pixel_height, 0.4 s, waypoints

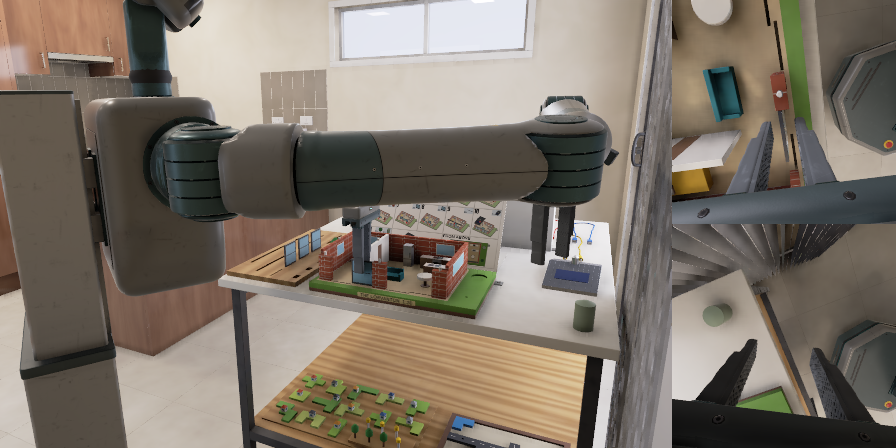R 405 300 911, 0 100 0, -84 0 -55, 66. L 58 419 1201, 0 100 -1, -45 0 -89, 28. Base. Camera 478, 0 25 97, 100 2 0

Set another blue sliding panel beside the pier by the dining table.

R549253178500500500500 L361261072500500500501 B500500500
